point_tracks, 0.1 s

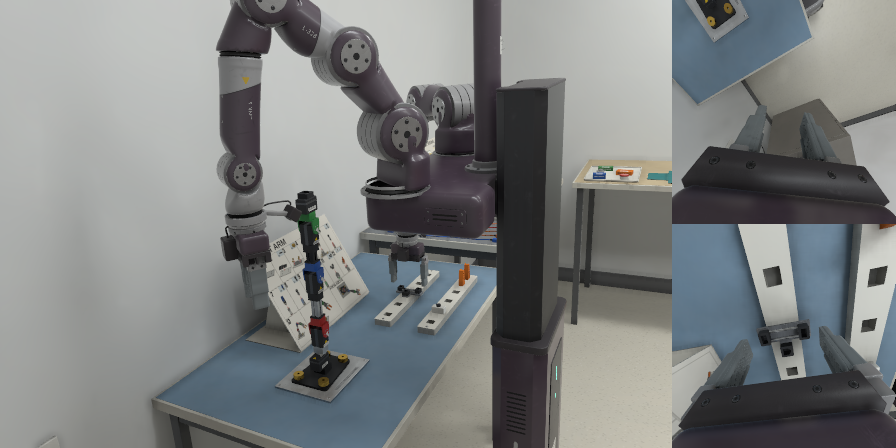R 234 178 1773, 8 96 28, 86 7 -50, 94. L -140 126 978, 9 95 29, 37 24 -90, 48. Base. Camera 762, -8 -95 -29
0: (406.3, 243.1, 1.739)
1: (391.8, 276.4, 1.802)
2: (424.8, 280.9, 1.745)
10: (246.8, 229.7, 0.943)
11: (260.5, 301.4, 0.947)
12: (251.2, 287.4, 1.009)
base: (0.000, 0.000, 0.000)

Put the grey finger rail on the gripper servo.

0: (406.3, 247.6, 1.744)
1: (391.8, 280.7, 1.806)
2: (424.8, 285.3, 1.749)
10: (246.7, 229.7, 0.943)
11: (260.5, 301.4, 0.947)
12: (251.2, 287.4, 1.009)
